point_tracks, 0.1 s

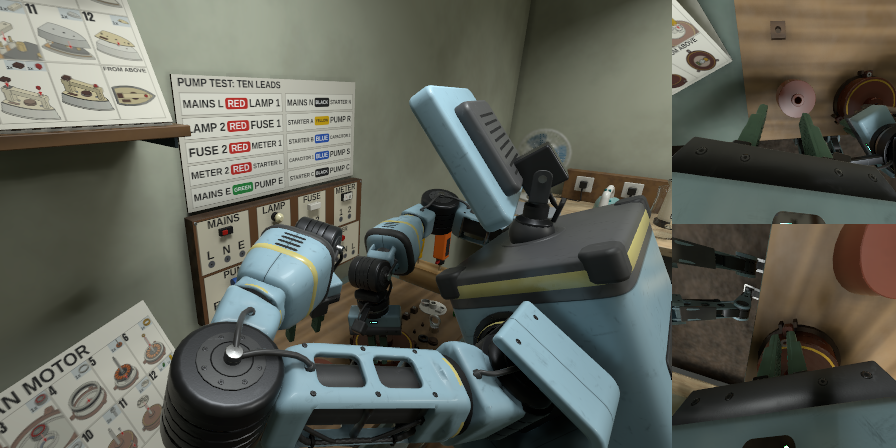R 99 301 840, 13 95 30, -97 6 24, 10. L -63 204 719, -15 84 52, 84 -17 51, 45. Base. Camera 651, 1 -94 -33
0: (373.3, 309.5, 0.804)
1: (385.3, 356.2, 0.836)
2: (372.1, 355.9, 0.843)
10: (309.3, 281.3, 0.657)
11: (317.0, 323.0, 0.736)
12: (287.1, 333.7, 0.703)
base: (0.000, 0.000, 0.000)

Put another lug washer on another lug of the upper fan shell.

0: (373.3, 313.9, 0.807)
1: (384.1, 360.1, 0.840)
2: (373.0, 359.8, 0.846)
10: (309.3, 281.4, 0.656)
11: (317.1, 323.2, 0.736)
12: (287.1, 333.9, 0.702)
